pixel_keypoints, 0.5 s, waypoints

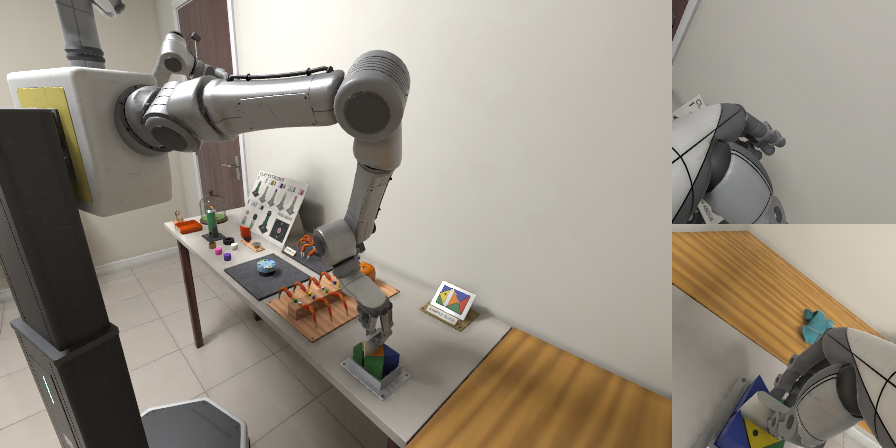R 85 248 714, 3 94 33, 69 22 -69, 8, tips 17 39 134, 26 63 135, 7 64 135, -12 46 60. L -322 -487 1123, 95 30 7, 7 4 -100, 104, tips 9 10 133, 25 -112 135, 6 -113 135, -11 -113 131. Base. Camera 570, 2 -94 -35

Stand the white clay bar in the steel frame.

R536605511533670506539677514t498510497i498495498m500496499r500500500 L377278500405284500413305500t500500500 B500500500
